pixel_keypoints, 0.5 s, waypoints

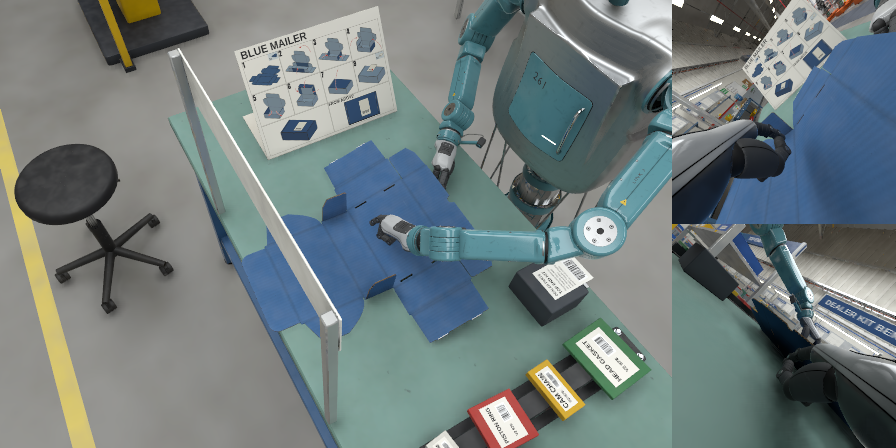R 267 -85 1445, -23 88 42, -34 33 -88, 0, tips 33 78 94, 29 110 121, 5 40 64. L 122 49 1279, -21 47 86, 68 70 -22, 0, tips 32 -78 95, 29 -110 121, 6 -40 64. Base. Camera 1135, 0 -56 -83

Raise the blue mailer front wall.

R611390500t500500500i500500500m500500500 L568500533551534531549523532t500500500i500501500m500499500 B500500500
